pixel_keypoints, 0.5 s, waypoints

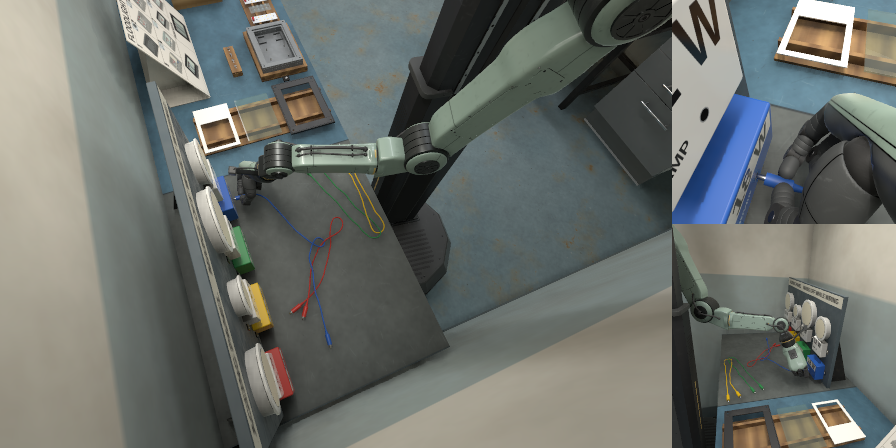R -280 -77 996, -38 71 59, -33 -70 63, 0, tips 23 42 129, 25 66 131, 8 55 75, -13 52 67. Base. Camera 946, 7 -37 -92

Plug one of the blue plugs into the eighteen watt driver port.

R413411496406465493404456499t501507497i501492495m500500500r500500500 B500500500
